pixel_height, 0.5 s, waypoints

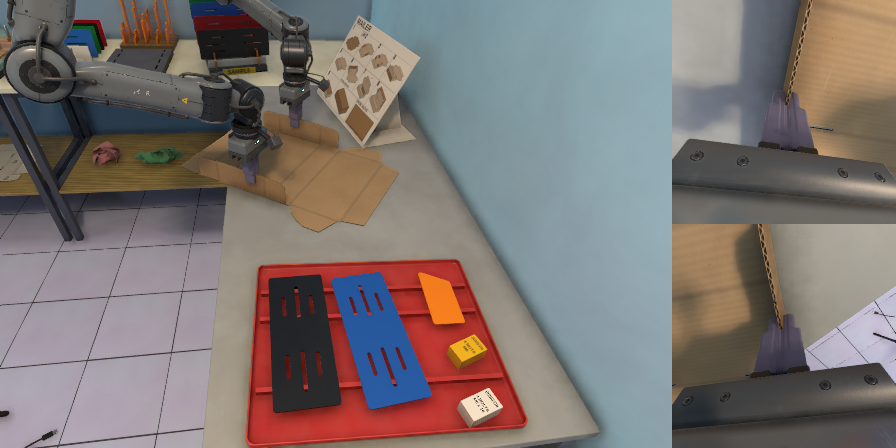R -182 604 857, 0 100 0, -43 0 -90, 2. L -94 604 1156, 0 100 0, -43 0 -90, 2. Base. Camera 657, 3 66 75, 100 -5 0

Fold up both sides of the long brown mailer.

R271188052500488500498 L302128053500488500498 B500500500
